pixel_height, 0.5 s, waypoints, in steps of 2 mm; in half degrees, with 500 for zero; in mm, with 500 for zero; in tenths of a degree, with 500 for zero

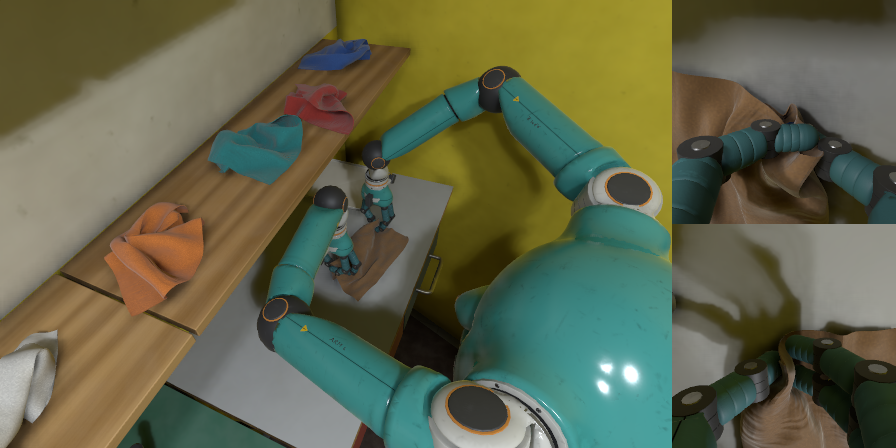R 55 818 796, 0 100 -1, 82 -1 -58, 0, tips 0 -8 146, 12 9 147, -12 9 148. L -54 810 631, 0 100 0, -82 0 57, 7, tips 0 17 144, 12 11 129, -12 -24 145. Base. Camera 1659, -5 71 70, 100 7 0

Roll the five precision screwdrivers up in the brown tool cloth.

R376223420500501501500t500511495i500492496m500491496 L337269425500500500556t500521501i500447517m500484502 B500500500
